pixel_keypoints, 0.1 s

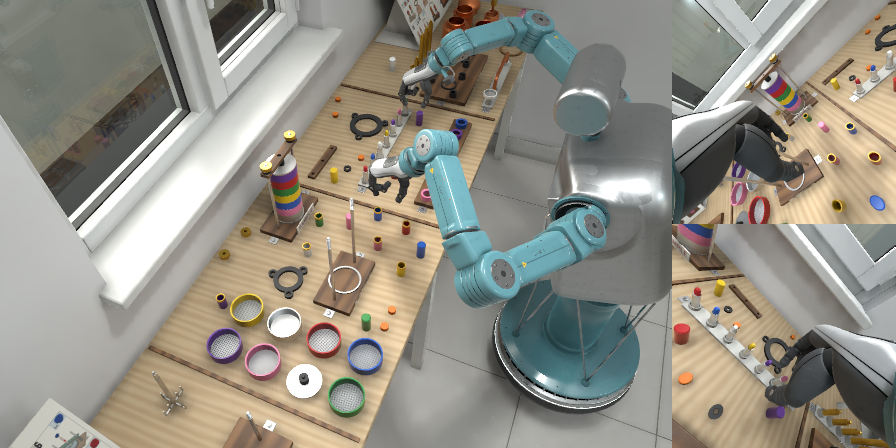R 233 -361 1635, 6 65 76, -94 -21 26, 24, tips 15 20 124, 15 74 126, 6 44 75. L 120 -69 1279, 5 65 76, 91 29 -30, 25, tips 15 -19 125, 15 -74 126, 6 -44 74. Base. Camera 1177, -5 -64 -76

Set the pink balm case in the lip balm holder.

R570266527576318525562314525t500500500i499501500m500500500 L547419538556477535536468536t500499500i500500500m500500500 B500500500
